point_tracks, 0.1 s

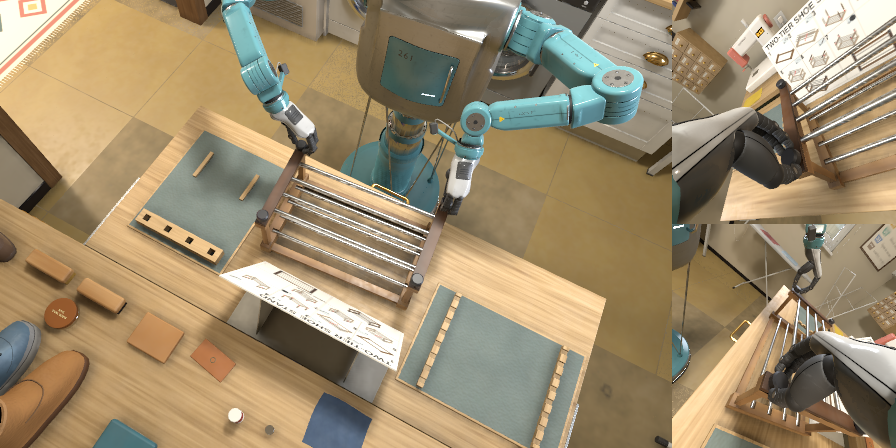R -91 -209 1276, -5 42 90, 81 55 -21, 23, tips 14 28 124, 23 66 125, 6 66 125. L 278 -59 1223, -4 44 90, 11 -89 44, 24, tips 16 -27 124, 24 -66 126, 6 -66 125. Base. Camera 1271, 5 -43 -90
0: (299.5, 114.2, 1.167)
1: (293.6, 138.7, 1.281)
2: (306.5, 147.1, 1.272)
3: (0.014, 0.028, 0.124)
4: (0.023, 0.066, 0.125)
5: (0.006, 0.066, 0.125)
10: (459.4, 174.2, 1.115)
11: (446.4, 191.9, 1.233)
12: (446.3, 207.2, 1.213)
13: (0.016, -0.027, 0.124)
14: (0.024, -0.066, 0.126)
15: (0.006, -0.066, 0.125)
base: (0.000, 0.000, 0.000)

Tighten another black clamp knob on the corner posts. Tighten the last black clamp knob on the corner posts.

0: (299.7, 113.8, 1.168)
1: (297.7, 139.0, 1.281)
2: (303.1, 146.7, 1.271)
3: (0.016, 0.038, 0.121)
4: (0.023, 0.062, 0.124)
5: (0.006, 0.060, 0.123)
10: (459.8, 174.5, 1.115)
11: (448.7, 195.6, 1.228)
12: (444.4, 204.2, 1.217)
13: (0.016, -0.041, 0.121)
14: (0.023, -0.058, 0.124)
15: (0.006, -0.060, 0.123)
